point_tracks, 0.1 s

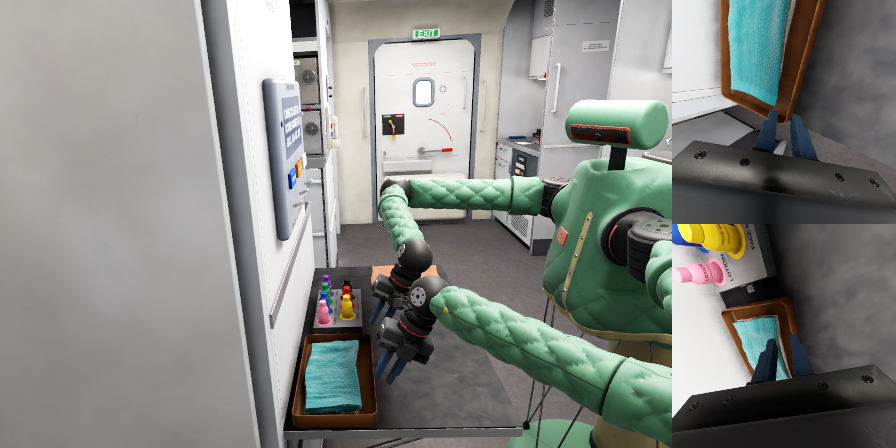R 112 260 1111, -42 86 30, 91 41 10, 19. L 106 327 906, -41 86 30, 91 40 10, 19. Base. Camera 694, -5 -95 -31
0: (398.0, 284.0, 1.075)
1: (370.5, 318.0, 1.109)
2: (383.8, 323.7, 1.113)
10: (409.5, 330.5, 0.870)
11: (391.8, 377.2, 0.908)
12: (375.5, 370.5, 0.904)
base: (0.000, 0.000, 0.000)

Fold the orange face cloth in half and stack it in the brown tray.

0: (399.5, 280.7, 1.072)
1: (373.3, 315.7, 1.107)
2: (386.8, 321.0, 1.110)
10: (411.5, 326.8, 0.867)
11: (395.5, 374.3, 0.905)
12: (378.9, 368.1, 0.901)
